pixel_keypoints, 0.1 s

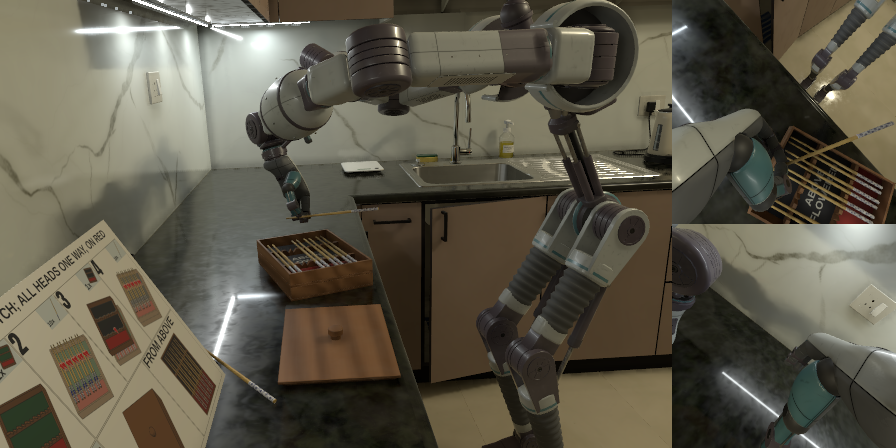R -155 -252 1686, 4 96 28, -98 9 -16, 119, tips 21 -14 152, 30 130 154, 6 130 154. L -91 -13 1391, 14 82 -56, -30 -50 -81, 0, tips 24 -49 133, 28 -67 135, 9 -56 81. Base. Camera 1284, -4 -96 -28

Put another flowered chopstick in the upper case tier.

Ri500500500m500500500 L457434491458490494462495494t500498499i500503498m500500500 B500500500
